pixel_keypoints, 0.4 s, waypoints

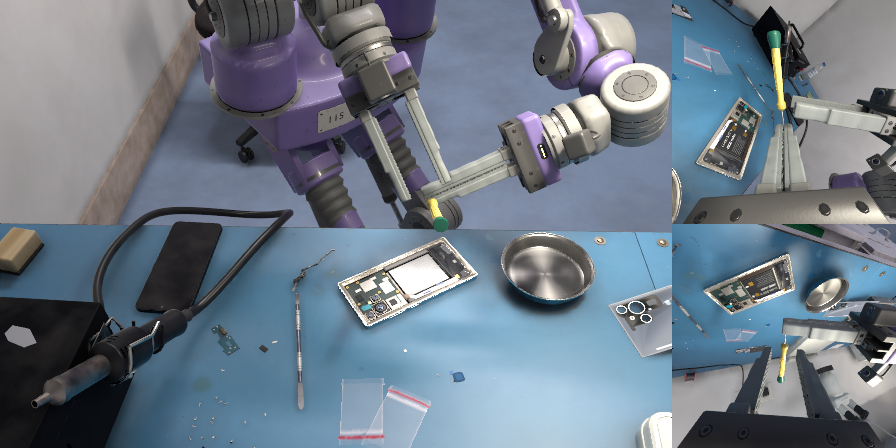R 96 -46 675, 40 91 -2, 90 -40 -17, 36. L 114 -35 713, -90 40 17, -43 -87 -23, 1. Camera 1365, -7 -71 -70

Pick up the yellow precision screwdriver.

R536275459558439505604408505 L693388499593443503598463494
